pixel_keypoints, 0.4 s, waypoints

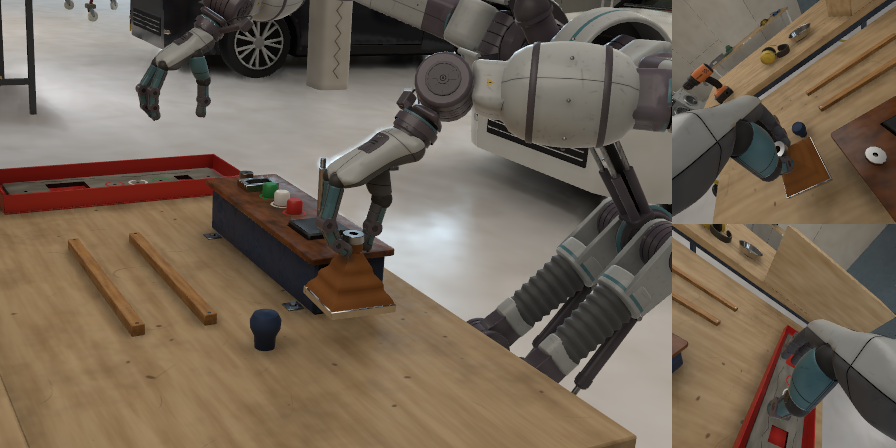R -329 -238 1985, -7 95 31, -88 9 -47, 79, tips 21 8 153, 30 108 155, 5 108 155. L 25 22 1370, -7 95 31, 89 -8 45, 18, tips 21 -39 153, 30 -77 154, 6 -78 154. Base. Camera 606, 6 -95 -31

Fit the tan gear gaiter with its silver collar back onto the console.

R343242500t500500500i500500500m500500500 L521278504522402501508403505t501487497i499508498m500505498 B500500500
